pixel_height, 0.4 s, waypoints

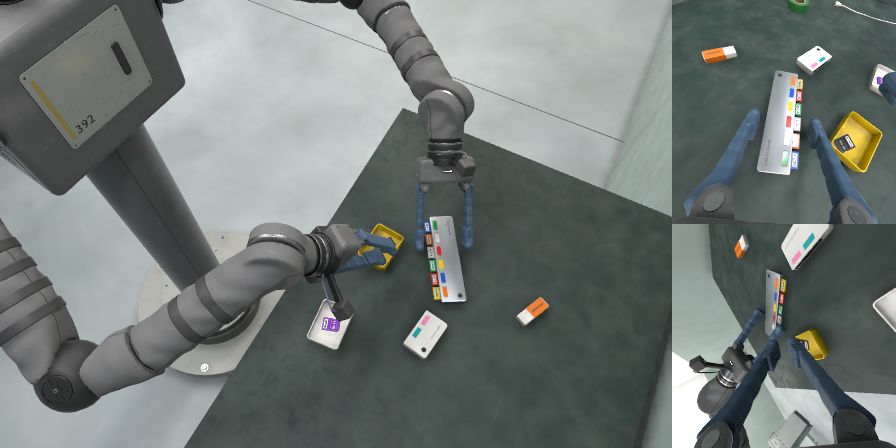R 67 803 378, 65 68 34, -61 74 -30, 13. L 190 871 431, 2 69 -73, -100 -1 -4, 76. Camera 897, -2 88 48, 100 2 0

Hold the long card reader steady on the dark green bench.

R383252095501501498500 L442242019501500499469
